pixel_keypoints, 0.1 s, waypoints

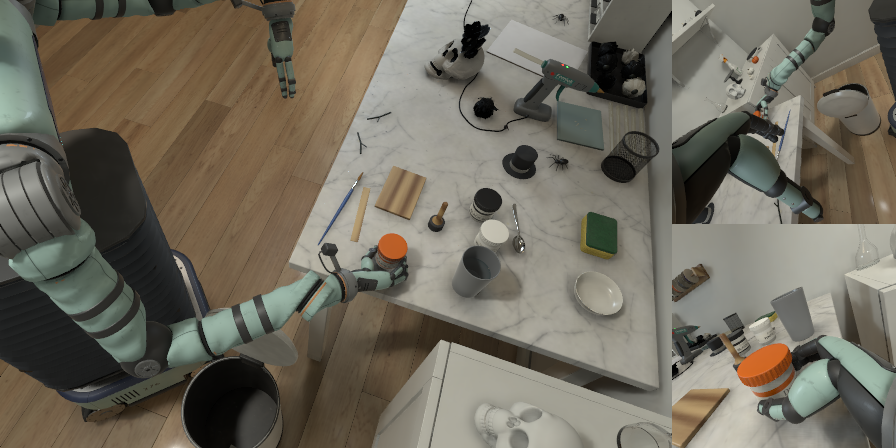R 107 65 943, 36 -53 77, 91 38 -16, 44, tips 14 13 104, 18 70 107, 4 70 105. L -116 -309 970, -7 54 84, -31 -81 50, 81, tips 13 10 103, 18 -89 104, 3 -90 105. Camera 1593, 7 -54 -84

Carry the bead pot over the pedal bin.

R535598494538534493561547497t502534488i499484499m501479494 L444207501440260501451307500t500498501i500502501m500502500
